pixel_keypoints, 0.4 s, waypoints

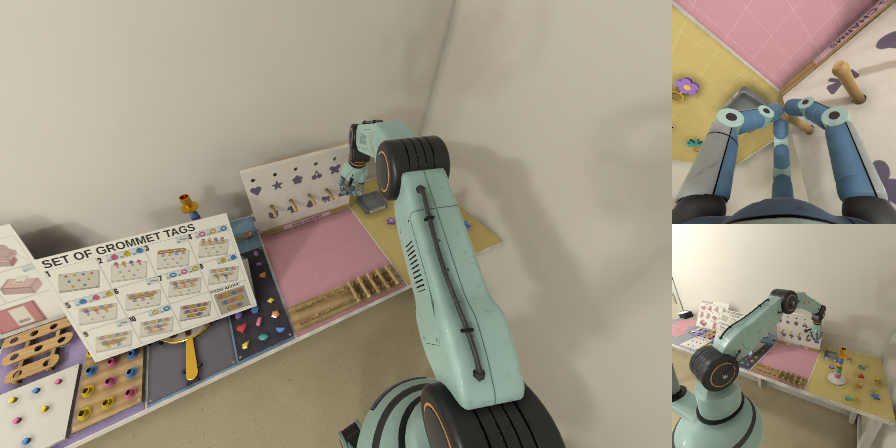R 54 -124 954, -10 52 85, -67 -67 33, 7, tips 0 -10 144, 13 2 145, -12 2 145. Base. Head -25 47. Camera 1562, 0 -68 -73

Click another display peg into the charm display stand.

R517413507514449508511445504t500509495i482494490m517494490 B500500500 E502500
